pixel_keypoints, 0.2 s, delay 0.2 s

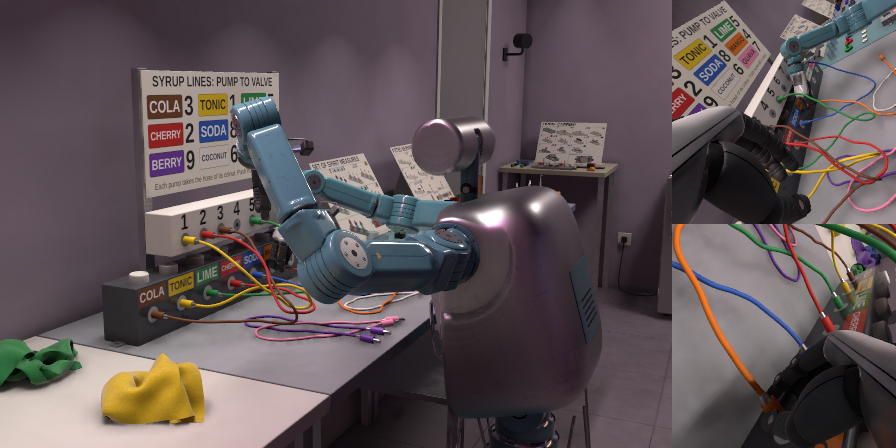R -138 104 1976, -18 90 41, -45 29 -84, 9, tips 15 34 124, 23 59 125, 6 59 125. L -135 -29 1446, 0 93 37, 17 36 -92, 24, tips 15 -27 124, 24 -66 125, 6 -67 125. Base. Camera 520, 0 -98 -18

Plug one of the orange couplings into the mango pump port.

R450497504444556502439560506t501526489i498487495m499487494 L425383500428483499426469502t500500500i500500500m500500500 B500500500
